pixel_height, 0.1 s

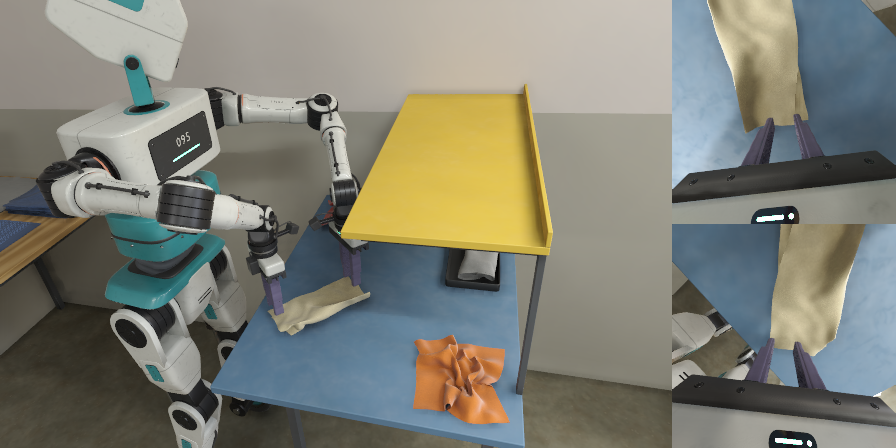R -226 804 943, 0 100 -1, 48 -1 -88, 36. L -27 804 1038, 0 100 1, -47 -1 88, 36. Base. Camera 841, -4 52 85, 100 9 0

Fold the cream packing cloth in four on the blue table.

R275307026500500500500 L351279027500500500500 B500500500
